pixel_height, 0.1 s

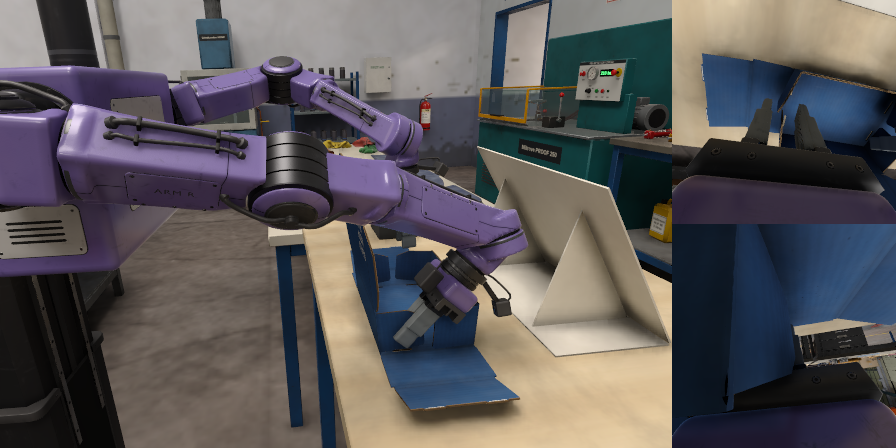R 93 380 587, -66 75 -8, 12 0 -99, 6. L 134 310 836, 8 100 1, 13 0 -99, 34. Base. Camera 413, -1 31 95, 100 4 0

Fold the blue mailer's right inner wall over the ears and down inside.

R402335030500500501498 L394228106489503515522 B500500500
